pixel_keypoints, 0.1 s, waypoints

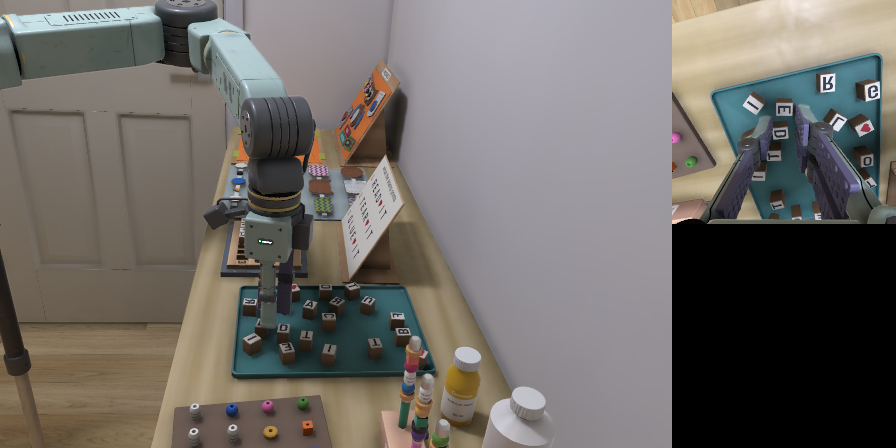R -85 110 763, -7 89 44, 13 -43 89, 24. Base. Camera 493, 6 -89 -44

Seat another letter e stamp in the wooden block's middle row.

R437502500431637500439609500 B500500500
